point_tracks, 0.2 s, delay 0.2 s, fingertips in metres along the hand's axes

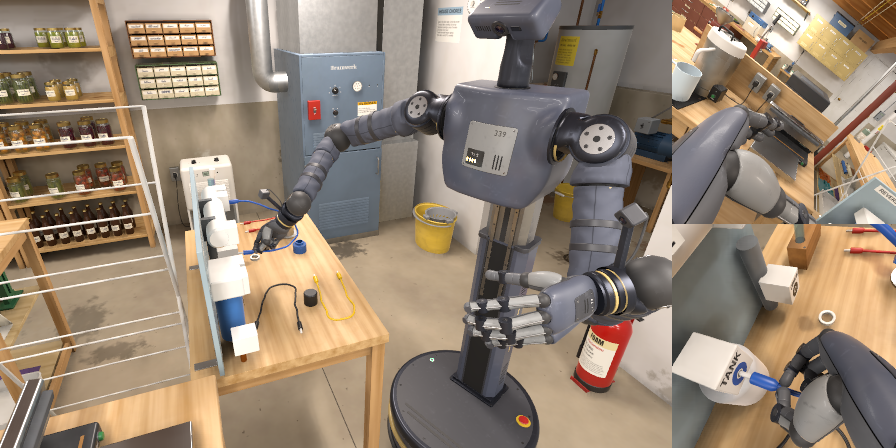R -253 94 1249, -47 88 -12, -39 -8 92, 0, tips 18 37 107, 19 52 108, 6 46 62, -10 43 55, -22 43 50. L 209 96 563, -83 0 55, 53 -30 79, 96, tips 15 12 123, 21 -106 124, 4 -106 125, -13 -107 122, -28 -104 102. Base. Camera 766, -1 -89 -45
0: (272.7, 219.6, 1.264)
1: (254.5, 253.8, 1.240)
2: (253.3, 252.8, 1.258)
3 thumb: (0.018, 0.037, 0.107)
4 index: (0.019, 0.052, 0.108)
5 middle: (0.006, 0.046, 0.062)
6 ring: (-0.010, 0.043, 0.055)
7 little: (-0.022, 0.043, 0.050)
10: (583.9, 300.7, 0.497)
11: (492.3, 274.5, 0.610)
12: (473.0, 310.9, 0.517)
13 thumb: (0.015, 0.012, 0.123)
14 index: (0.021, -0.106, 0.124)
15 middle: (0.004, -0.106, 0.125)
16 ring: (-0.013, -0.107, 0.122)
17 little: (-0.028, -0.104, 0.102)
base: (0.000, 0.000, 0.000)

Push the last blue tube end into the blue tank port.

0: (270.9, 220.0, 1.261)
1: (252.7, 254.2, 1.238)
2: (251.4, 253.2, 1.256)
3 thumb: (0.020, 0.051, 0.098)
4 index: (0.022, 0.039, 0.099)
5 middle: (0.006, 0.046, 0.063)
6 ring: (-0.010, 0.043, 0.056)
7 little: (-0.022, 0.042, 0.050)
10: (583.7, 300.8, 0.497)
11: (492.2, 274.6, 0.609)
12: (472.8, 311.0, 0.517)
